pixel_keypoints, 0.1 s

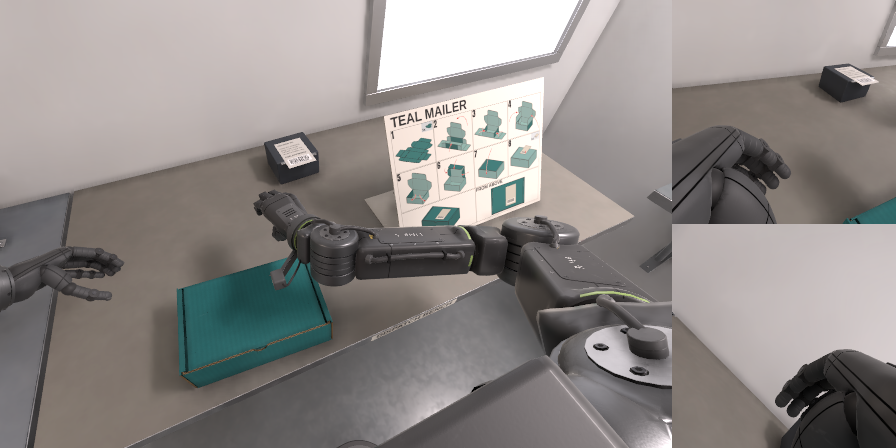R -127 -2 592, -37 19 91, -50 -87 -3, 39, tips 13 15 104, 17 66 105, 3 66 105, -10 68 102, -23 69 92. L -364 88 499, 71 40 58, 25 63 -73, 51, tips 13 -7 104, 17 -71 105, 3 -71 105, -10 -72 102, -23 -73 92. Base. Camera 582, 0 -66 -76

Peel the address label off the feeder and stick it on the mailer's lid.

R461454578452489571438446561t500497500i500501500m500500500r500499500l500498500 L176542500268609496280554503t500500500i500500500m500500500r500500500 B500500500
